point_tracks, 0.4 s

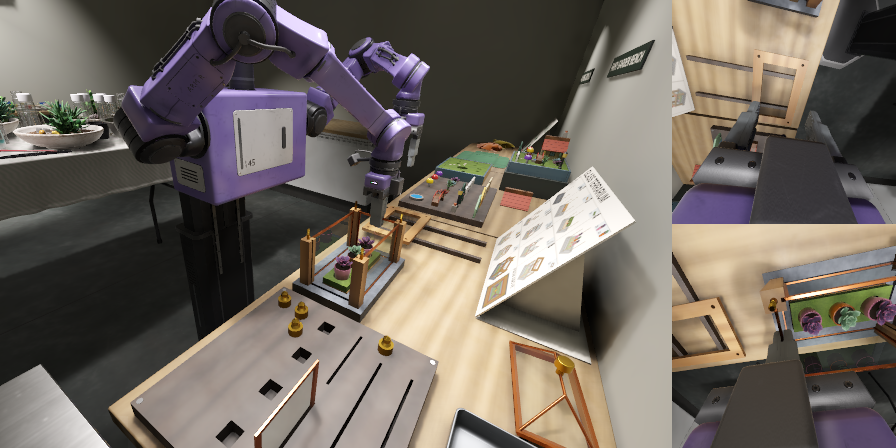R 100 -9 734, -7 90 43, -52 34 -79, 2. L 170 -180 831, -7 90 43, -85 -28 45, 67. Base. Camera 392, 7 -90 -43
0: (382.5, 171.6, 0.683)
1: (377.7, 217.9, 0.743)
2: (374.0, 220.8, 0.726)
10: (403.7, 112.2, 0.779)
11: (382.0, 155.2, 0.851)
12: (411.6, 160.9, 0.812)
base: (0.000, 0.000, 0.000)

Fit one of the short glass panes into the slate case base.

0: (382.5, 172.0, 0.683)
1: (379.0, 217.2, 0.749)
2: (372.6, 222.3, 0.720)
10: (403.8, 112.3, 0.779)
11: (382.1, 155.3, 0.851)
12: (411.6, 161.0, 0.812)
